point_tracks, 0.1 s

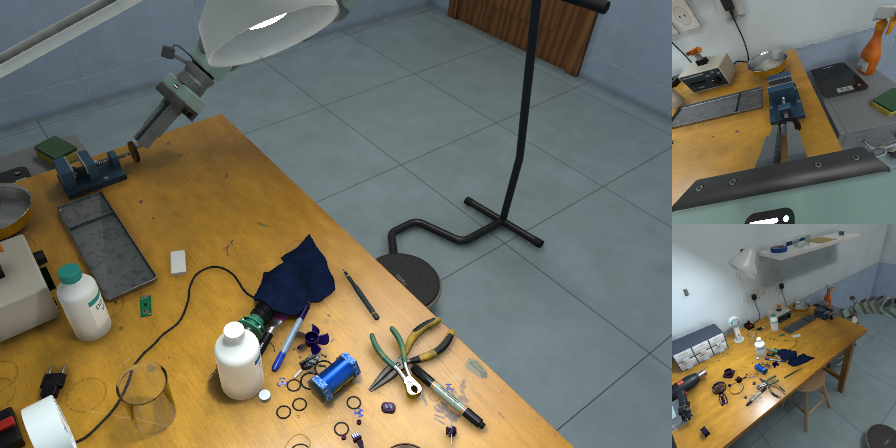R -406 -179 1223, -66 75 2, -59 -53 61, 11. Base. Camera 749, 1 -74 -67
0: (179.8, 95.2, 1.221)
1: (145.8, 141.5, 1.213)
2: (139.9, 134.9, 1.233)
base: (0.000, 0.000, 0.000)

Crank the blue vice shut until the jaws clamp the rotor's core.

0: (176.8, 95.3, 1.235)
1: (142.4, 140.4, 1.228)
2: (137.1, 134.3, 1.246)
